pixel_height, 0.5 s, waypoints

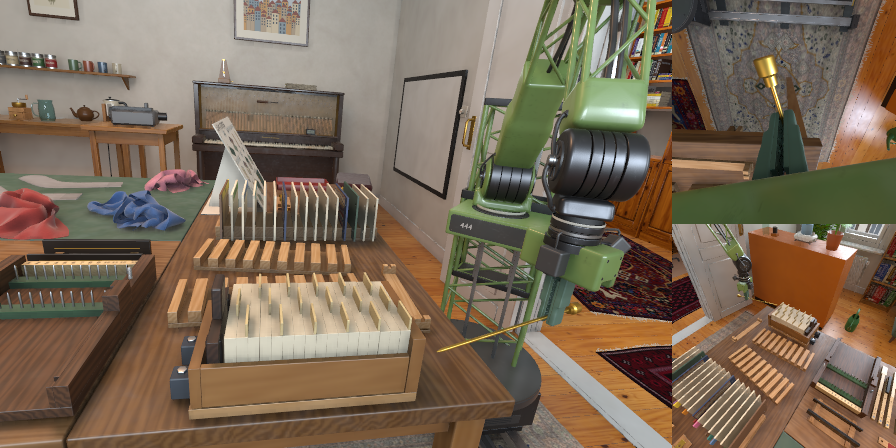R 341 294 479, 0 100 0, 46 0 -89, 3. Base. Camera 346, 2 31 95, 100 -7 0

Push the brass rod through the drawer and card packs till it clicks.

R541344015499533500497 B500500500
